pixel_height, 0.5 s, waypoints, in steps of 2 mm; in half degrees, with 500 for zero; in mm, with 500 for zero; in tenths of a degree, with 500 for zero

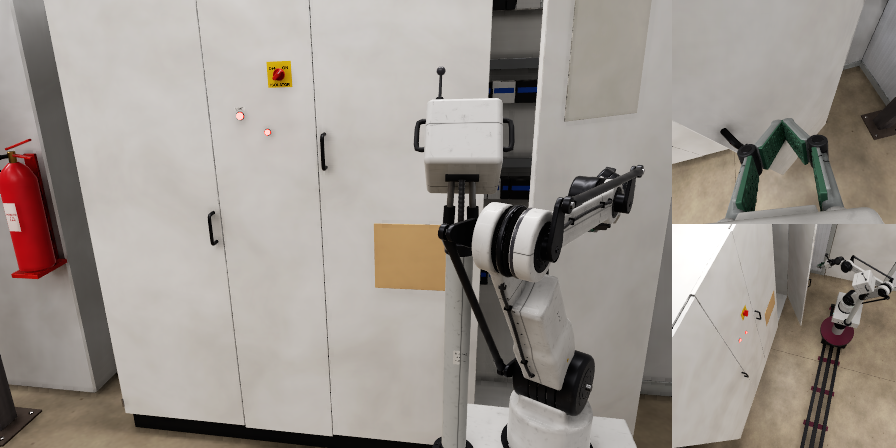R 666 481 1348, 24 62 75, 95 0 -31, 0. Base. Camera 1695, -1 31 95, 100 4 0

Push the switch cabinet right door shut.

R582215607500465500500 B500500500
